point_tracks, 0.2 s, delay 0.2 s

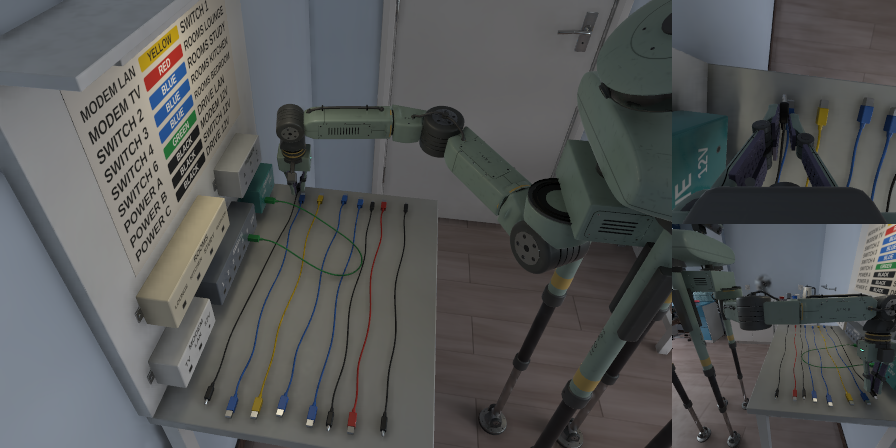R -107 -110 1377, 1 54 84, 100 4 -4, 11. Base. Camera 894, 0 -75 -67
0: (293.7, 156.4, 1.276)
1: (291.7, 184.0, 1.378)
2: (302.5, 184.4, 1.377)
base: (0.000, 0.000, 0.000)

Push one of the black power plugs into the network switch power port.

0: (299.6, 146.6, 1.224)
1: (295.6, 177.2, 1.322)
2: (302.8, 176.1, 1.326)
